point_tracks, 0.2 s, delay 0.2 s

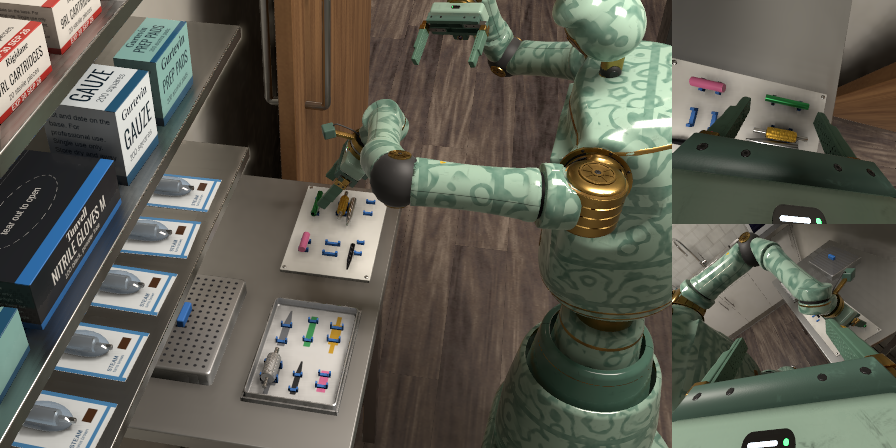R 213 -325 1760, -32 89 -33, -86 -13 49, 110. L -16 -75 1868, -54 59 60, 17 -62 76, 89. Camera 1189, 0 -77 -63
0: (460.0, 8.3, 1.800)
1: (474.3, 58.9, 1.729)
2: (413.3, 56.3, 1.792)
10: (359.4, 150.7, 1.795)
11: (331.9, 172.0, 1.909)
12: (322.5, 203.0, 1.826)

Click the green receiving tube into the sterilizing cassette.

0: (460.3, 8.4, 1.800)
1: (474.7, 59.0, 1.728)
2: (413.7, 56.4, 1.792)
10: (360.0, 148.9, 1.799)
11: (332.7, 170.1, 1.914)
12: (323.2, 201.0, 1.831)
